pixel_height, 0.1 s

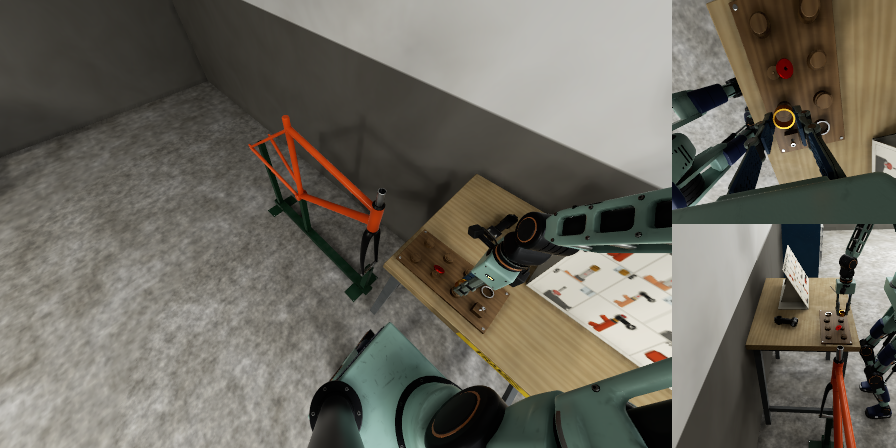R 357 609 187, 0 100 0, 74 0 68, 34. Base. Camera 683, 0 85 53, 100 0 0

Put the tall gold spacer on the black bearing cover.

R461268111500500500491 B500500500
